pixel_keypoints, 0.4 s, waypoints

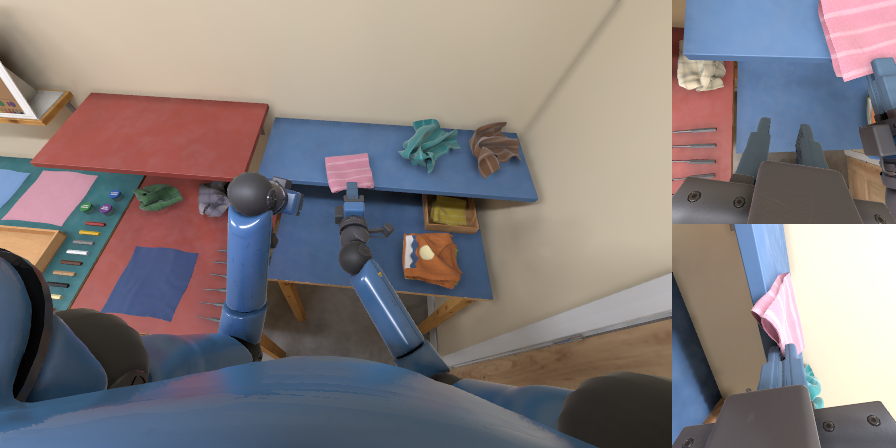R 43 -97 778, 0 -78 63, 0 -63 -78, 5. L -109 -53 703, 15 -1 99, 96 24 -14, 30. Base. Camera 1754, 0 -52 -86

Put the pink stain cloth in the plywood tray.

R528535408528485428529471419 L438461500 B500500500
